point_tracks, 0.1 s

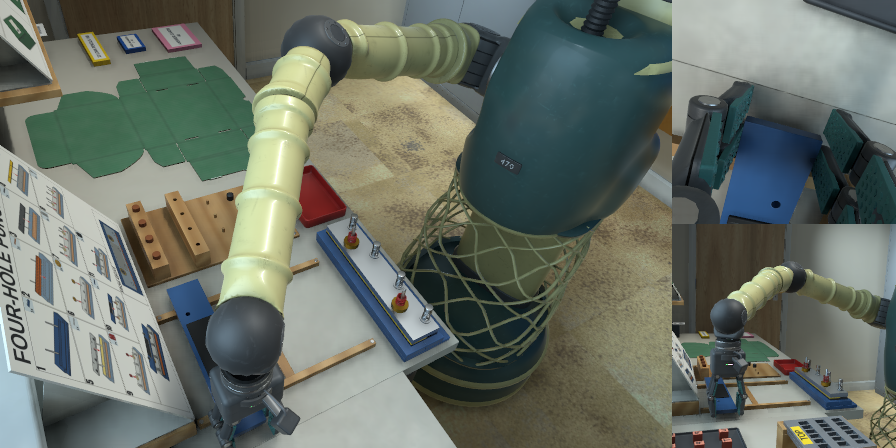R -125 287 727, -11 71 70, -86 29 -43, 56. Base. Camera 756, 11 -70 -70
0: (246.3, 382.7, 0.644)
1: (271.3, 411.8, 0.744)
2: (222.1, 436.0, 0.711)
base: (0.000, 0.000, 0.000)

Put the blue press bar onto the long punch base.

0: (248.2, 381.6, 0.644)
1: (268.7, 412.8, 0.741)
2: (228.2, 432.5, 0.715)
